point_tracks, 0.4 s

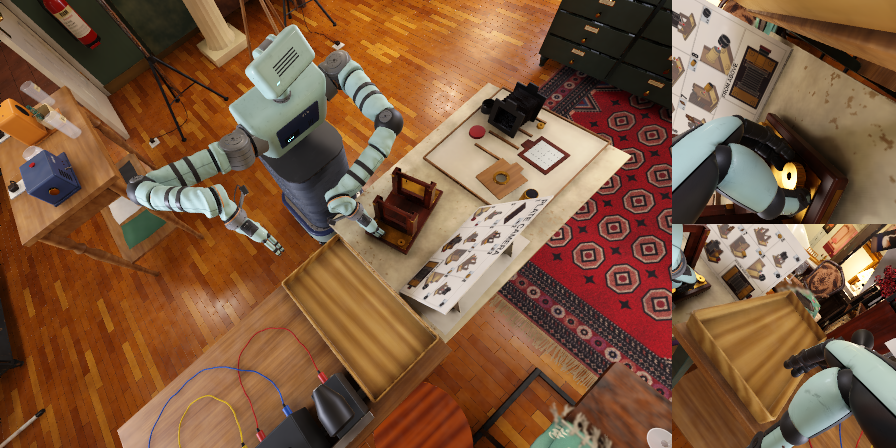R -199 52 897, 20 40 89, 75 52 -40, 81, tips 13 -10 103, 18 89 104, 3 90 105. L 139 18 1076, 40 16 90, -71 -57 42, 30, tips 13 -19 104, 20 -63 105, 5 -61 105. Base. Camera 1037, -20 -40 -89
0: (250.2, 224.5, 0.790)
1: (257.5, 231.5, 0.917)
2: (279.8, 249.8, 0.877)
3: (0.013, -0.010, 0.103)
4: (0.018, 0.089, 0.104)
5: (0.003, 0.090, 0.105)
10: (363.3, 222.5, 0.968)
11: (368.5, 224.0, 1.086)
12: (379.2, 232.1, 1.065)
13: (0.013, -0.019, 0.104)
14: (0.020, -0.063, 0.105)
15: (0.005, -0.061, 0.105)
base: (0.000, 0.000, 0.000)

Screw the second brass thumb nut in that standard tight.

10: (363.3, 222.9, 0.969)
11: (371.3, 226.2, 1.082)
12: (375.9, 229.8, 1.073)
13: (0.018, -0.060, 0.085)
14: (0.017, -0.039, 0.098)
15: (0.004, -0.038, 0.096)
